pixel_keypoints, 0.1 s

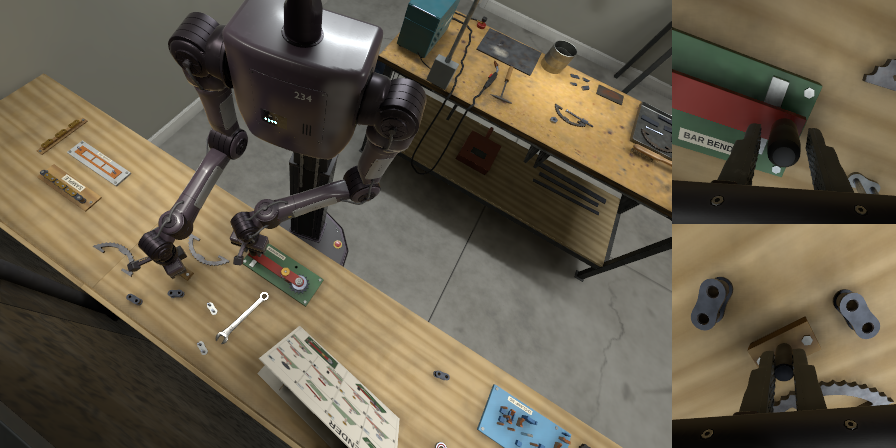R -518 145 1108, -11 42 90, -57 -77 29, 14. L -285 93 1153, -11 42 90, -95 -31 3, 38. Base. Camera 1967, 11 -42 -90

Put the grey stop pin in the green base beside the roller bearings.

R330545492344567494342559491 L412518493 B500500500
